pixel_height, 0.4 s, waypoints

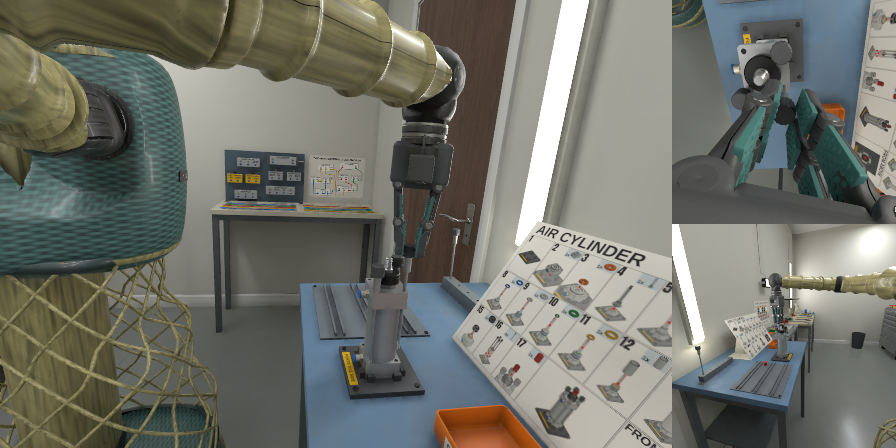R 123 125 457, -2 100 -1, 98 1 -22, 17. Base. Camera 376, 1 22 97, 100 -6 0

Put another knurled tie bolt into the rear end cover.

R407254227500500500492 B500500500
